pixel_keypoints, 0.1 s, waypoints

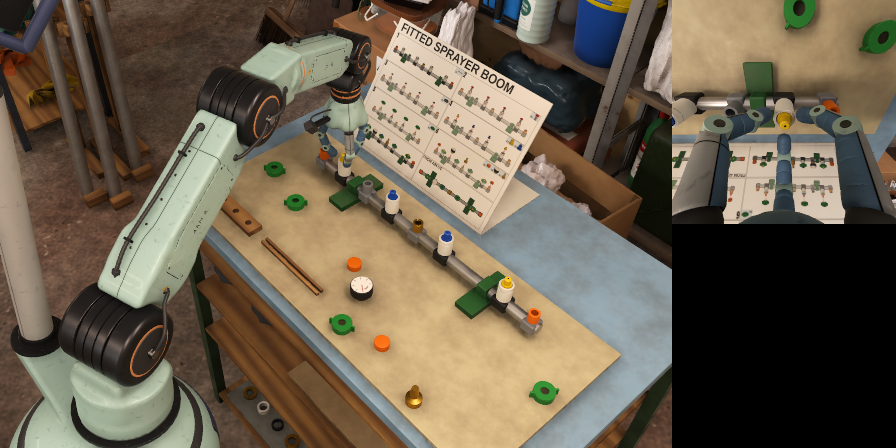R 18 -149 1558, 0 70 71, -17 -70 69, 33, tips 0 -25 147, 21 12 147, -21 12 147. Base. Camera 1104, 0 -70 -71

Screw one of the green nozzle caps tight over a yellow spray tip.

R504315494507399492502372496t500500499i500500500m500500500 B500500500
